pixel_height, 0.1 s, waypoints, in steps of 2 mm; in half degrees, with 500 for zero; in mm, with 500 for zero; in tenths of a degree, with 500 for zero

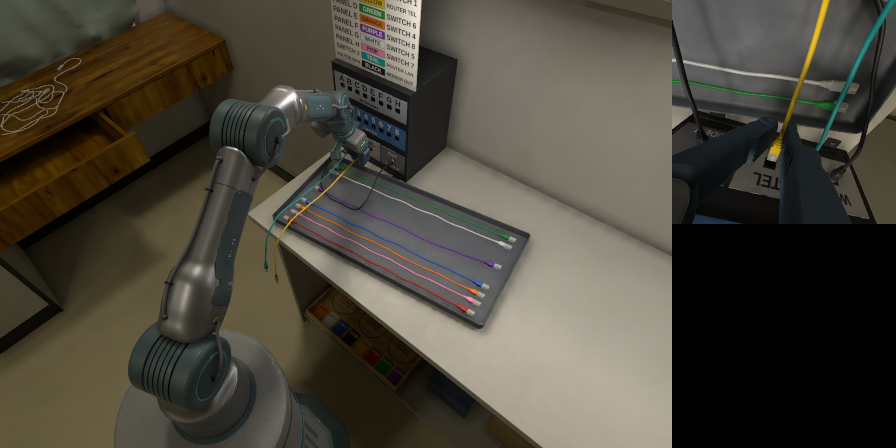R -9 874 969, 24 94 24, -72 0 70, 10. Base. Camera 1681, -7 77 64, 100 9 0

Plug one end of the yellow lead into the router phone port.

R360156404501500500490 B500500500
